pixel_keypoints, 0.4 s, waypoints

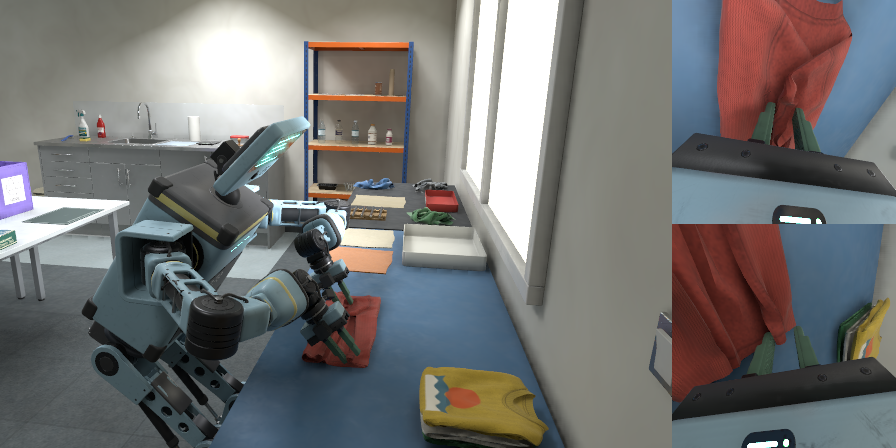R 33 315 1209, 62 78 10, 77 -57 -30, 28. L 25 235 1493, 49 86 16, 86 -44 -27, 26. Base. Camera 662, 2 -96 -27

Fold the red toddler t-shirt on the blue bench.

R480626497494693502513682501 L490560497509613502495617501 B500500500
